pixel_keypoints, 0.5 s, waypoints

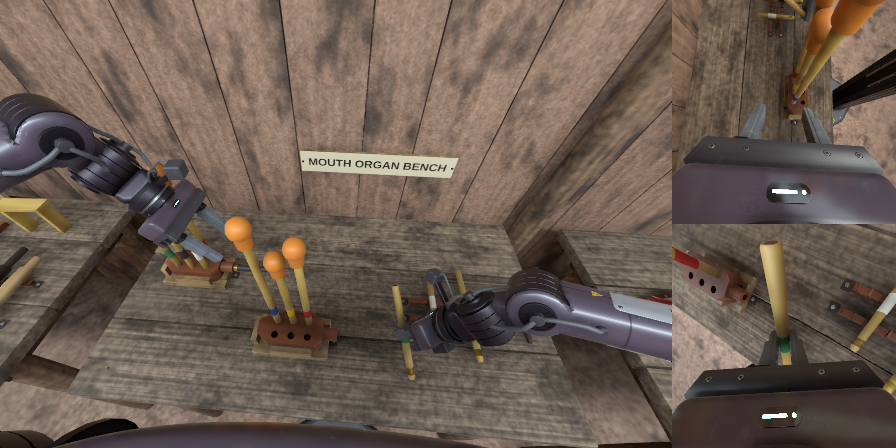R 150 237 585, -42 43 80, 83 -17 52, 15. L -221 36 512, 59 58 56, -12 75 -65, 52. Base. Camera 732, 0 -65 -76

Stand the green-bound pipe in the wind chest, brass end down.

R532698405487672423494663413 L326468500 B500500500
